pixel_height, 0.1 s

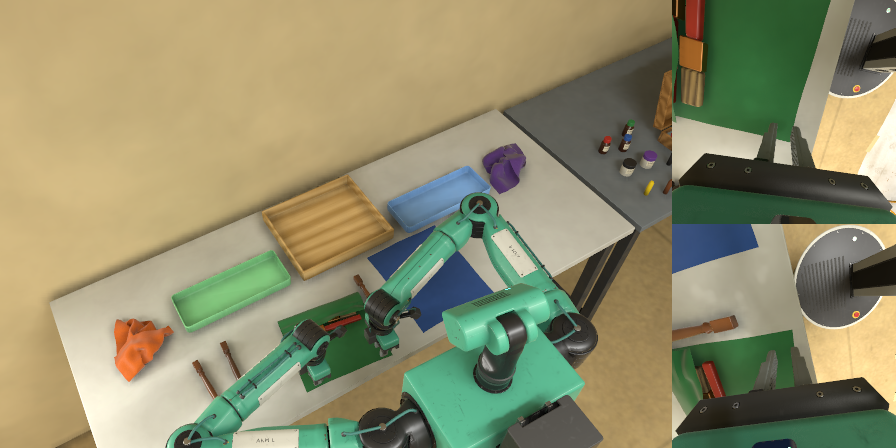R 89 1532 833, 1 100 0, 42 0 -91, 21. L -92 1531 749, 0 100 1, 47 1 -88, 20. Base. Camera 1566, -2 77 64, 100 2 0

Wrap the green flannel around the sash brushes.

R381350020 L315379020500502500500 B500500500
